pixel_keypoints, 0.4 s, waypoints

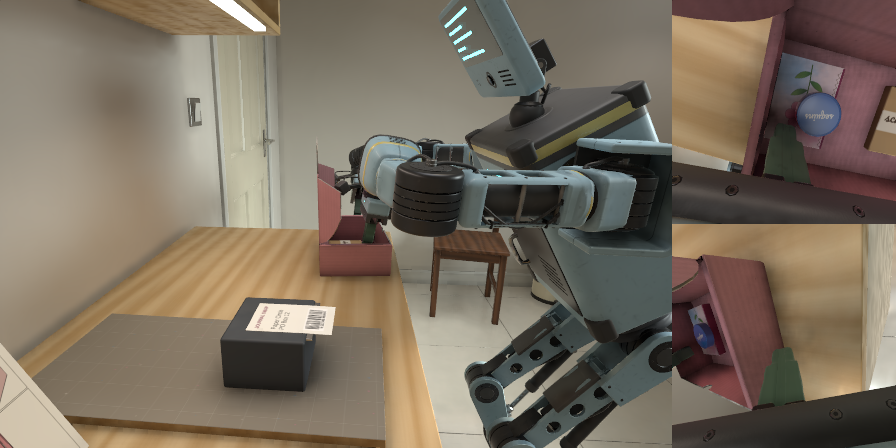R 60 -10 1185, -12 94 -33, -5 32 95, 0. L 69 54 939, -18 95 27, -5 -28 96, 0. Base. Camera 1228, 1 -96 -29

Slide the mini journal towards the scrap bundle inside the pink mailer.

R525442489521496488520499488 L539477508528548508529553508 B500500500
